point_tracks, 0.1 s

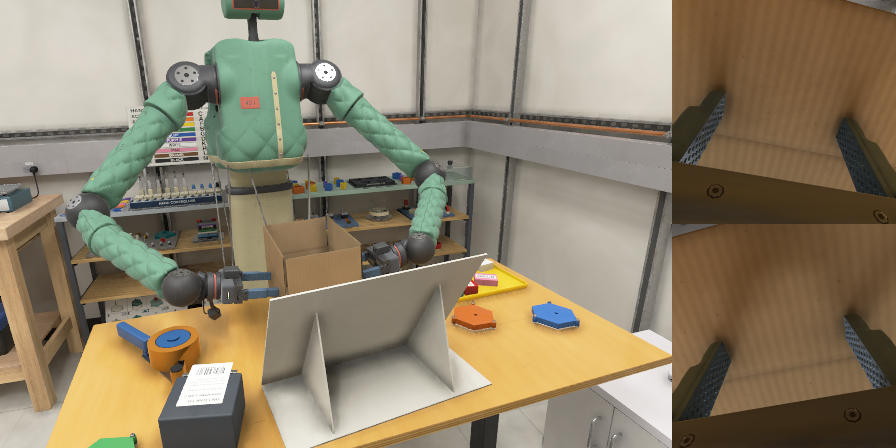R -165 149 1075, 94 0 33, -32 -27 91, 91. L 37 121 1137, -93 25 -26, 32 27 -91, 88. Base. Camera 570, -3 -95 -30
0: (219.5, 285.0, 1.035)
1: (273.2, 291.9, 1.025)
2: (265.1, 274.2, 1.126)
10: (389.8, 256.4, 1.168)
11: (356.5, 276.5, 1.088)
12: (342.0, 261.4, 1.186)
base: (0.000, 0.000, 0.000)

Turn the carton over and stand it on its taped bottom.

0: (222.9, 290.4, 1.043)
1: (276.0, 298.8, 1.032)
2: (268.2, 280.6, 1.133)
10: (387.8, 262.2, 1.171)
11: (354.2, 283.7, 1.093)
12: (340.4, 268.0, 1.191)
